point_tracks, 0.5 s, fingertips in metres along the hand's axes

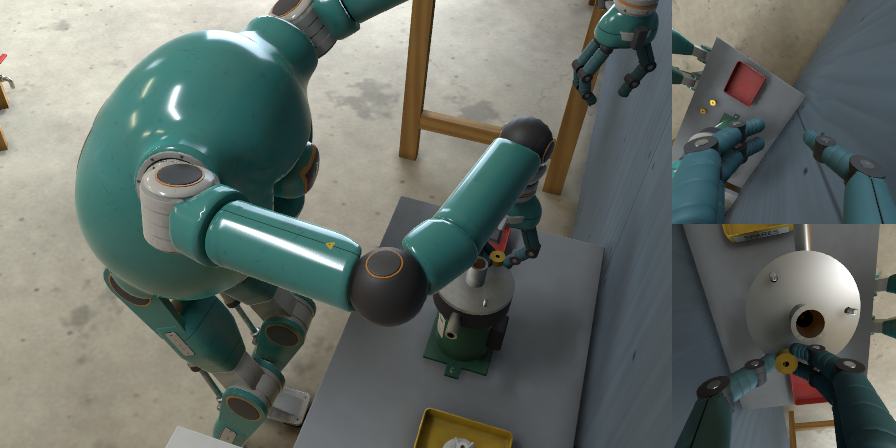R 256 52 1205, 0 69 72, -91 -30 29, 13, tips 0 -15 144, 12 14 146, -12 15 146. L 423 -209 1195, 0 68 73, 98 -12 12, 41, tips 0 30 145, 12 -29 146, -12 -29 146. Base. Camera 1098, 1 -69 -73
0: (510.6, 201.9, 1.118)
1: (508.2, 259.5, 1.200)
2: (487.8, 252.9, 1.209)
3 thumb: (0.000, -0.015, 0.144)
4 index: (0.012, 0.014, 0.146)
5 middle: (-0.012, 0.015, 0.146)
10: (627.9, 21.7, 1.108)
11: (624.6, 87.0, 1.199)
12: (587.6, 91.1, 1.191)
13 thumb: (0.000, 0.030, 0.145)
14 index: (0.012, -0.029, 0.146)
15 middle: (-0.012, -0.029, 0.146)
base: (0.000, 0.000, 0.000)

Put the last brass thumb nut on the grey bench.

0: (512.0, 196.6, 1.111)
1: (505.6, 252.7, 1.196)
2: (492.7, 250.6, 1.199)
3 thumb: (0.000, 0.004, 0.135)
4 index: (0.012, -0.002, 0.139)
5 middle: (-0.012, -0.001, 0.139)
10: (627.9, 21.6, 1.108)
11: (624.6, 87.0, 1.199)
12: (587.5, 91.0, 1.191)
